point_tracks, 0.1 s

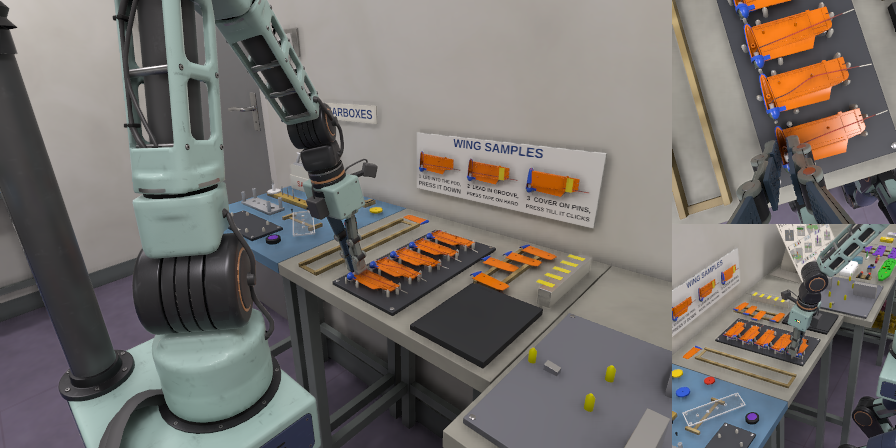R 38 74 831, 28 85 46, 62 21 -76, 10. Base. Camera 423, -7 -92 -38
0: (337.4, 208.3, 0.776)
1: (349.3, 258.8, 0.842)
2: (359.2, 262.9, 0.819)
base: (0.000, 0.000, 0.000)

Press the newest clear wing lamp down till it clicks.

0: (337.3, 207.3, 0.775)
1: (349.2, 257.9, 0.841)
2: (359.2, 262.0, 0.819)
